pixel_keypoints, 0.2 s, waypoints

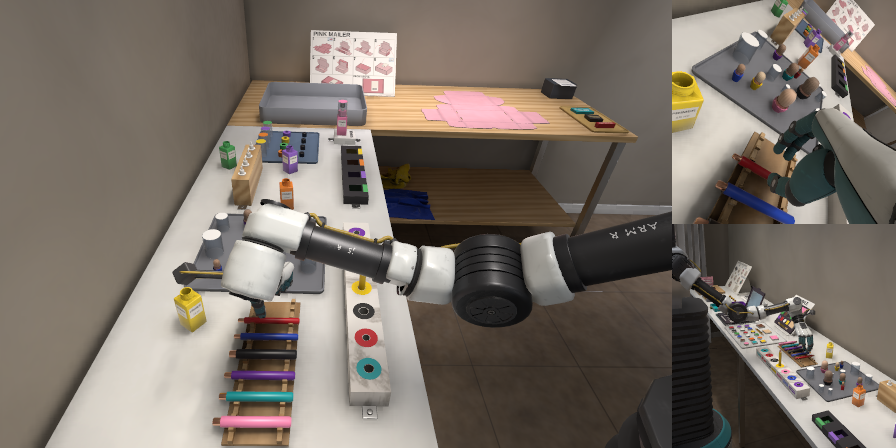R -134 146 747, -4 76 64, 0 -64 76, 23, tips 15 28 124, 24 66 126, 6 66 125, -10 40 66, -22 39 59. Base. Camera 620, 3 -82 -57

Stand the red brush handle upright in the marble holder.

R422552506425636503429605508t500500500i500500500m500500500r500500500l500500500 B500500500
